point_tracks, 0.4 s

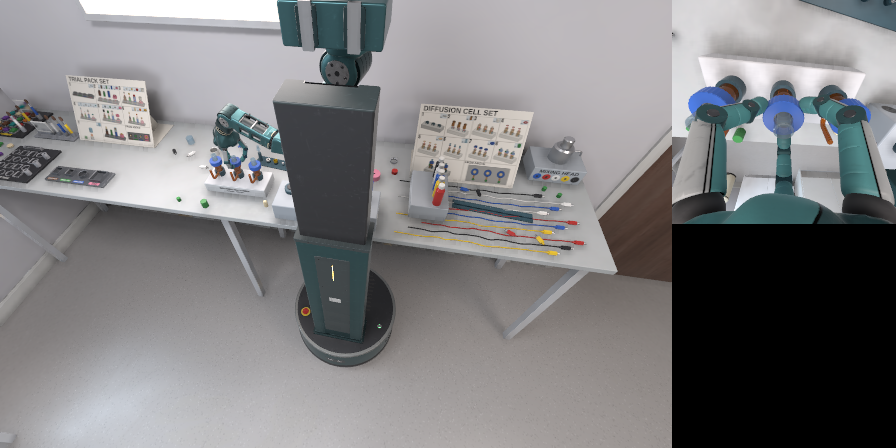R -412 -258 1309, 4 62 78, 81 44 -39, 42, tips 0 -30 152, 25 14 152, -26 15 152. Base. Camera 986, -3 -62 -79
0: (224.6, 135.2, 1.215)
1: (228.4, 156.9, 1.321)
2: (239.0, 162.5, 1.297)
3: (0.000, -0.030, 0.152)
4: (0.025, 0.014, 0.152)
5: (-0.026, 0.015, 0.152)
base: (0.000, 0.000, 0.000)

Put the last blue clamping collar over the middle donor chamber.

0: (225.2, 136.0, 1.218)
1: (230.1, 158.3, 1.321)
2: (238.2, 162.6, 1.303)
3: (0.000, -0.019, 0.148)
4: (0.011, 0.007, 0.147)
5: (-0.013, 0.006, 0.147)
